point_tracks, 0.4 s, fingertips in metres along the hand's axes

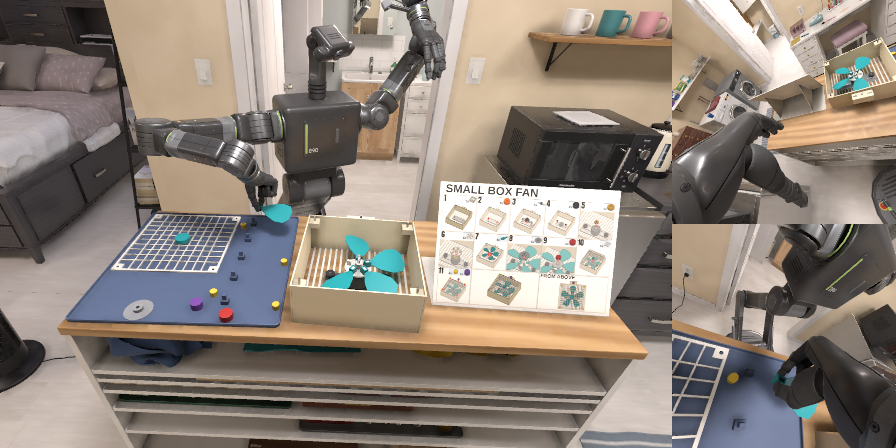R -229 -56 1077, -3 84 55, 35 -50 79, 1, tips 15 34 124, 17 56 126, 6 45 63, -10 42 56, -22 42 51. L 253 -464 1088, -3 84 55, -39 -51 76, 96, tips 15 12 123, 21 -106 124, 4 -106 125, -13 -107 122, -28 -104 102. Base. Camera 640, 3 -84 -55
0: (255.3, 167.5, 1.012)
1: (257.1, 205.9, 1.069)
2: (260.7, 202.7, 1.086)
3 thumb: (0.015, 0.034, 0.124)
4 index: (0.017, 0.056, 0.126)
5 middle: (0.006, 0.045, 0.063)
6 ring: (-0.010, 0.042, 0.056)
7 little: (-0.022, 0.042, 0.051)
10: (424.8, 25.4, 1.022)
11: (407.9, 67.0, 1.132)
12: (429.7, 74.1, 1.043)
13 thumb: (0.015, 0.012, 0.123)
14 index: (0.021, -0.106, 0.124)
15 middle: (0.004, -0.106, 0.125)
16 ring: (-0.013, -0.107, 0.122)
17 little: (-0.028, -0.104, 0.102)
base: (0.000, 0.000, 0.000)

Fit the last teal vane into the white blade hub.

0: (269.9, 167.0, 0.965)
1: (269.7, 206.5, 1.025)
2: (276.0, 204.6, 1.035)
3 thumb: (0.017, 0.051, 0.119)
4 index: (0.019, 0.040, 0.119)
6 ring: (-0.011, 0.042, 0.056)
7 little: (-0.021, 0.041, 0.051)
10: (424.9, 25.4, 1.022)
11: (407.9, 67.0, 1.132)
12: (429.8, 74.1, 1.043)
